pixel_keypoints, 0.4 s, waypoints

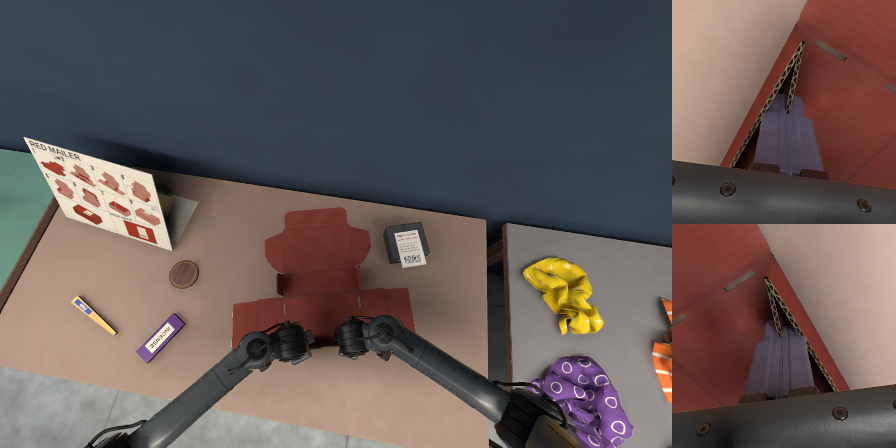R 39 330 876, 0 36 93, -25 90 -35, 2. L -102 342 873, 0 36 93, -40 -85 33, 2. Base. Head 0 69. Camera 995, 0 -36 -93

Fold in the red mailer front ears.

R518662508518655510512674504 L457670506458662508466680503 B500500500
